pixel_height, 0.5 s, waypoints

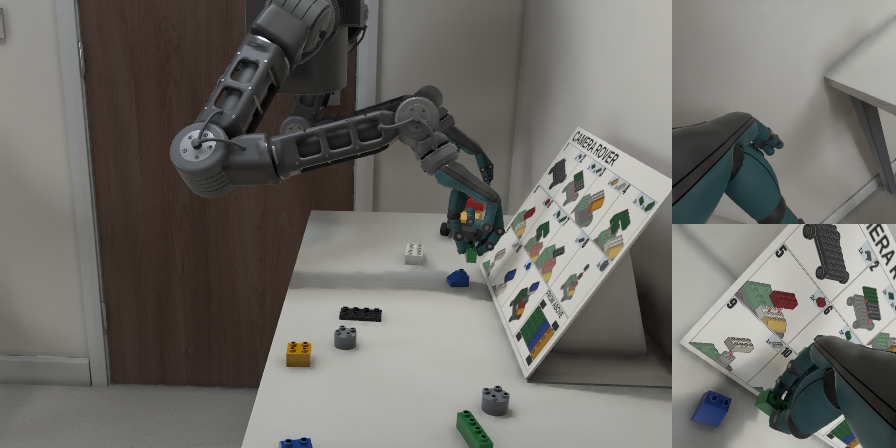R 227 365 1097, -6 97 -26, 98 1 -18, 12, tips 15 33 125, 24 59 126, 6 61 125, -10 41 61. L 332 409 1756, 1 100 0, -98 1 18, 96, tips 15 12 123, 21 -106 124, 4 -106 125, -13 -107 122. Base. Camera 449, 0 29 96, 100 -1 0

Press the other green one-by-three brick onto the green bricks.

R478203104499519500488t501507498i499496498m500498499r500500500 L463180041 B500500500
